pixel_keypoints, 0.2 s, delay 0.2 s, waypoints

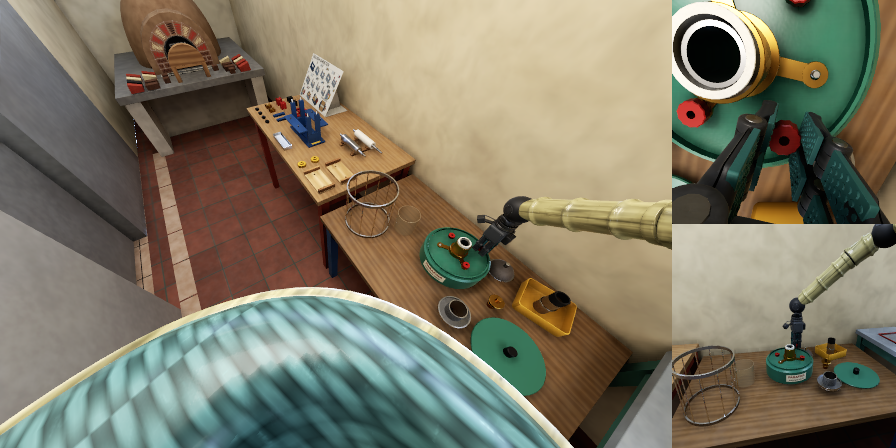R 590 95 901, 0 61 79, 87 -39 31, 22. Base. Camera 1621, 0 -61 -80

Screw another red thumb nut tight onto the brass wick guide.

R660502514643532511642522516 B500500500
